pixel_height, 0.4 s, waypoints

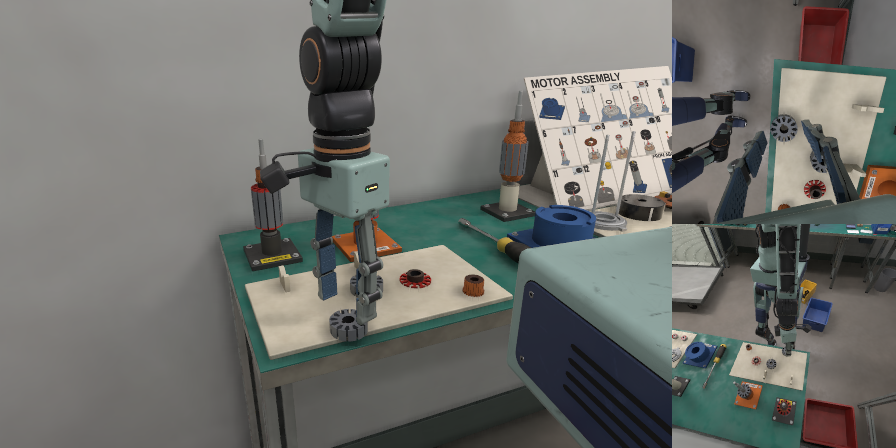R 1 307 508, -1 100 0, -63 0 77, 63. Base. Camera 362, -1 38 92, 100 4 0

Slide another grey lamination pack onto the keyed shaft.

R347313025 B500500500
